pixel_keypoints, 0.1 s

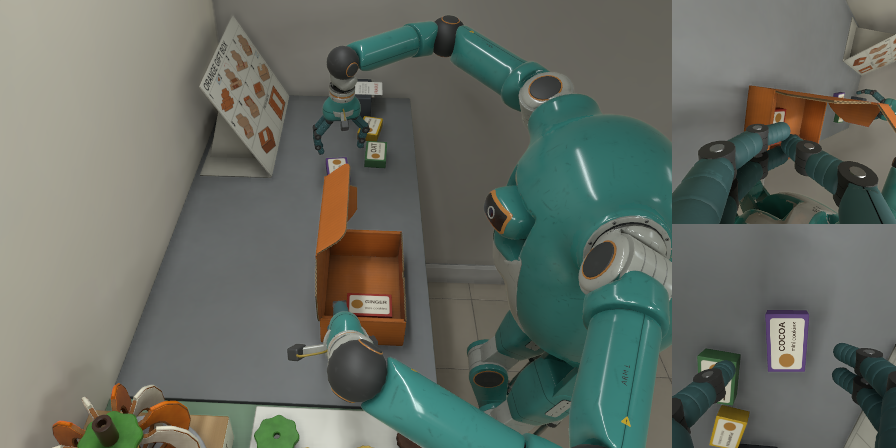R 11 -199 1419, -2 66 75, -99 10 -11, 83, tips 0 -51 146, 12 50 147, -12 50 147. L 6 165 910, -8 -4 100, -7 -100 -5, 0, tips 0 6 145, 12 -3 146, -12 -3 146. Base. Camera 920, 0 -74 -67

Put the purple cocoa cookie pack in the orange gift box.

R503319506523376505479379507t500500500i500500500m500500500 L510680500502642500503661500t500498499i500502500m500501499
